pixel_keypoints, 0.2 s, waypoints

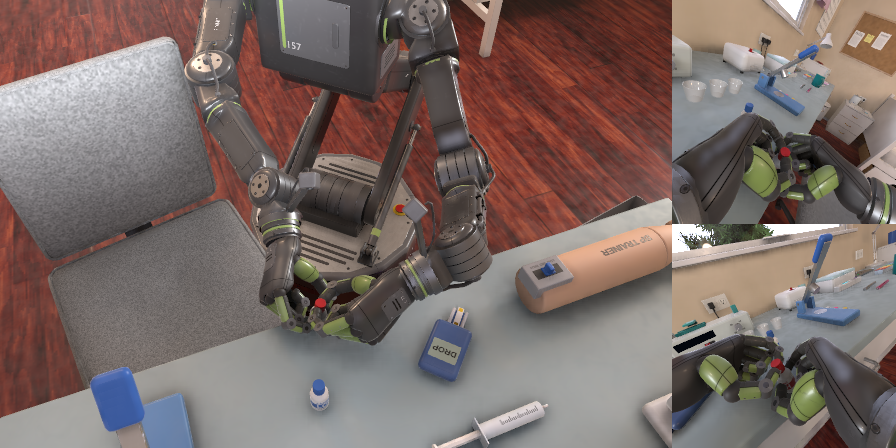R -20 144 805, 65 76 6, -54 52 -66, 8, tips 18 30 106, 18 62 108, 6 45 63, -10 43 56, -22 42 51. L -30 120 789, -83 11 55, 34 -68 65, 3, tips 18 -33 106, 20 -59 108, 7 -43 67, -10 -40 60, -21 -40 54. Camera 720, -1 -65 -76

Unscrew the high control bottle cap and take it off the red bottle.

R432554502489640498481652505t499509496i502488494m500500500r500500500l500500500 L555597524479617497478634501t501493497i501507496m500500497r500499497l500499498
